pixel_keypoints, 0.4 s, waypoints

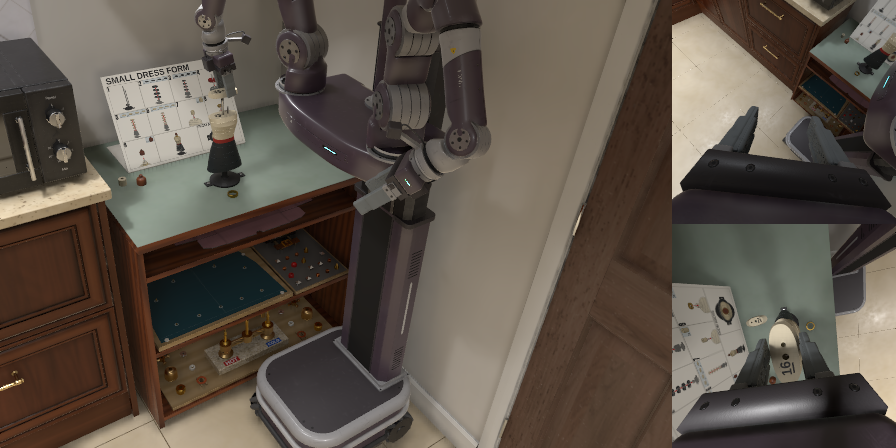R -318 -392 1854, 10 74 67, 59 50 -64, 42. L 62 -54 1208, -73 40 56, 32 -52 79, 69. Base. Camera 1884, 7 -81 -58

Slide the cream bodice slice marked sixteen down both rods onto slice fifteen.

R380243502386294500395304503 L582414500 B500500500
